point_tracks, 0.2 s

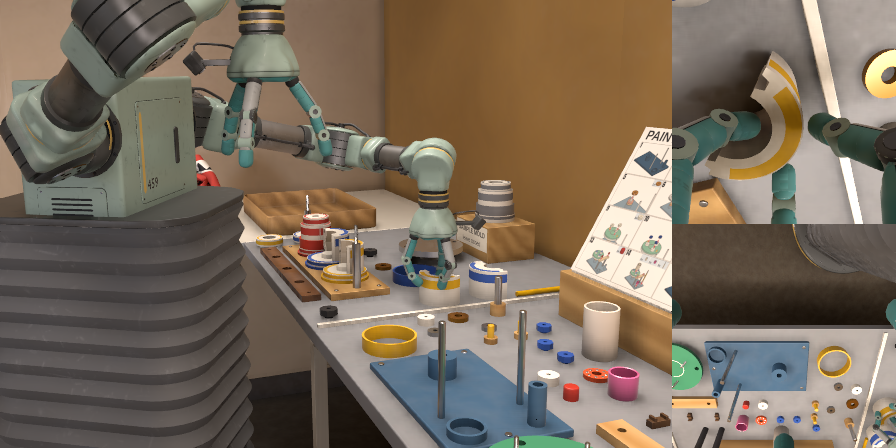R -93 -100 962, 2 98 21, 22 -21 95, 142, tips 0 -82 147, 71 41 147, -71 41 147. L 195 111 1446, 2 98 21, 49 17 -85, 39, tips 0 27 147, 24 -13 147, -23 -14 146. Base. Camera 473, -2 -98 -21
0: (262.1, 56.6, 0.936)
1: (245.2, 155.8, 0.884)
2: (283.1, 142.2, 1.039)
3: (0.000, -0.082, 0.147)
4: (0.071, 0.041, 0.147)
5: (-0.071, 0.041, 0.147)
10: (432.4, 219.9, 1.420)
11: (440.9, 281.7, 1.421)
12: (423.2, 274.8, 1.471)
13: (0.000, 0.027, 0.147)
14: (0.024, -0.013, 0.147)
15: (-0.023, -0.014, 0.146)
base: (0.000, 0.000, 0.000)

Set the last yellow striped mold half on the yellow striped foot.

0: (262.1, 56.6, 0.936)
1: (245.2, 155.9, 0.884)
2: (283.1, 142.3, 1.039)
10: (432.4, 219.9, 1.420)
11: (439.6, 281.2, 1.424)
12: (424.6, 275.3, 1.467)
13: (0.000, 0.022, 0.147)
14: (0.019, -0.011, 0.147)
15: (-0.019, -0.012, 0.146)
base: (0.000, 0.000, 0.001)
